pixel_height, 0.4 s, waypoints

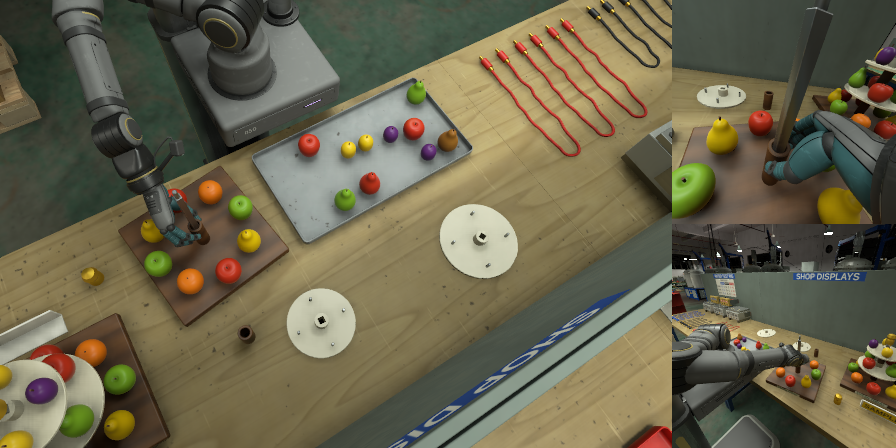R -228 822 325, 53 85 -1, -1 0 -100, 22, tips 13 22 104, 18 56 105, 4 56 105. Base. Camera 909, 6 92 38, 100 -6 0

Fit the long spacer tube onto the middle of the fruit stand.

R194227087500500500502t500499500i500501500m500501500 B500500500
